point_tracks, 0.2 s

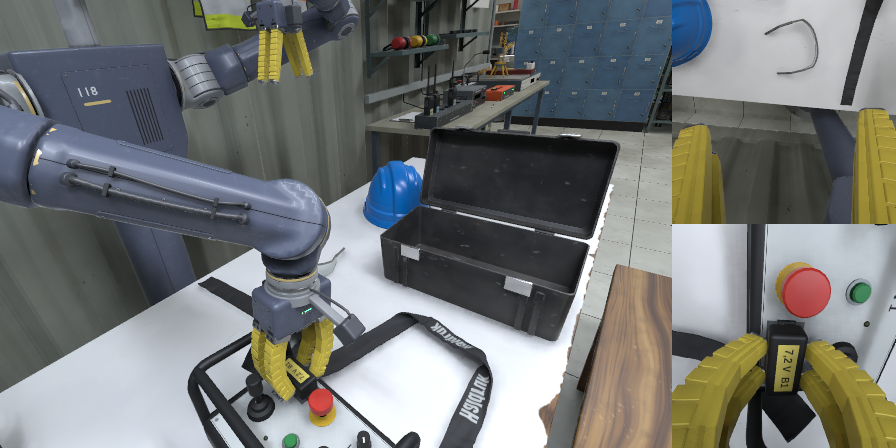R -57 217 488, -2 93 38, -72 25 -65, 30. L -111 -331 795, 8 88 46, -45 44 -77, 110. Camera 536, -8 -88 -46
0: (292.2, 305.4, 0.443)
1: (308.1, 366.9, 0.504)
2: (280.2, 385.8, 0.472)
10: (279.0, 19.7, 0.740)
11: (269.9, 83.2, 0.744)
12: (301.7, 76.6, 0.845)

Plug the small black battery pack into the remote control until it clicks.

0: (293.5, 314.6, 0.451)
1: (300.7, 379.5, 0.502)
2: (289.7, 387.1, 0.489)
10: (279.4, 19.8, 0.739)
11: (270.3, 83.5, 0.744)
12: (302.1, 76.7, 0.845)
